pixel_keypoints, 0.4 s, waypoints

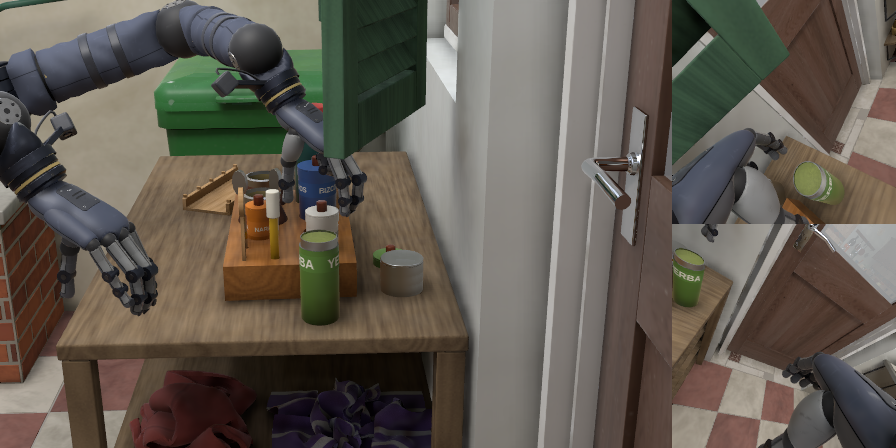R -261 78 1069, 2 94 35, 96 8 -27, 87, tips 16 -4 124, 21 97 125, 4 98 125, -12 98 121, -28 98 106. L -26 -34 1291, 1 94 35, -87 -17 46, 80, tips 15 1 125, 23 -94 126, 6 -94 125, -10 -40 66, -22 -39 60. Base. Camera 1321, -1 -94 -35

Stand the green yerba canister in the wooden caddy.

R261451500229592501316607500t500500500m500501500r500500500l500501500 L479366496449483497514501495t500500500i500500500m500501500r500500501l500500500 B500500500
